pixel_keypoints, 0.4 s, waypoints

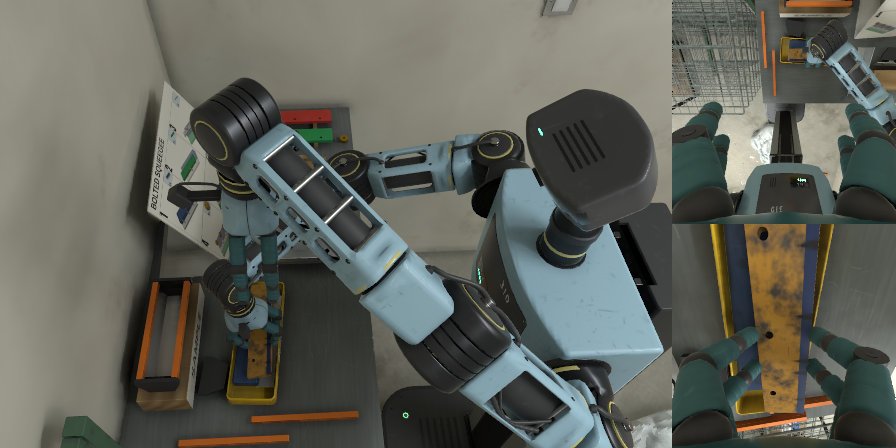R -163 236 1151, 16 59 79, 99 -15 -8, 44, tips 19 -30 130, 19 30 131, -19 30 131, -19 -30 130. L -99 34 704, -1 61 79, -4 -79 61, 112, tips 19 66 131, 19 -66 131, -19 -66 131, -19 66 131. Base. Camera 1125, 1 -61 -80

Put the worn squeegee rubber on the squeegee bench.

R497625506484663504507661511t500515496i500475493m500475492r500526492 L414446500426479500422601500 B500500500
